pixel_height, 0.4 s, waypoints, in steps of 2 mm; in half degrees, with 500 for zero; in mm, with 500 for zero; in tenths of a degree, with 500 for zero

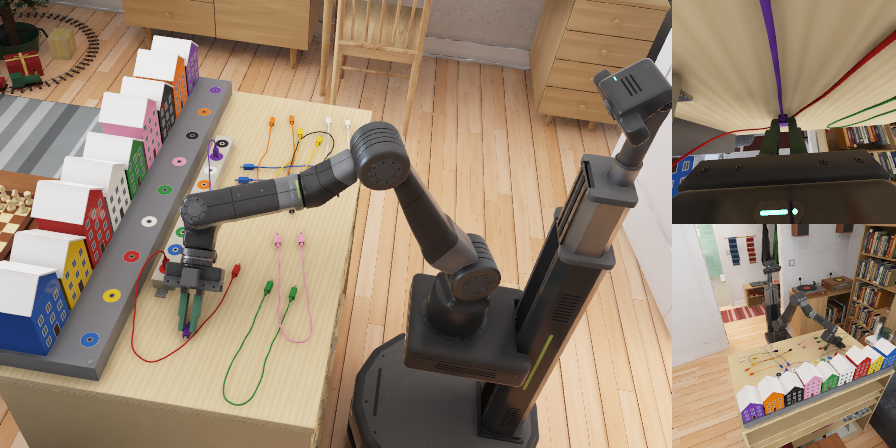R -216 1078 786, -8 64 -76, 99 0 -10, 12. Base. Camera 1962, 5 70 71, 100 -7 0

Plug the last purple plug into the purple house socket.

R184295481517497498488 B500500500
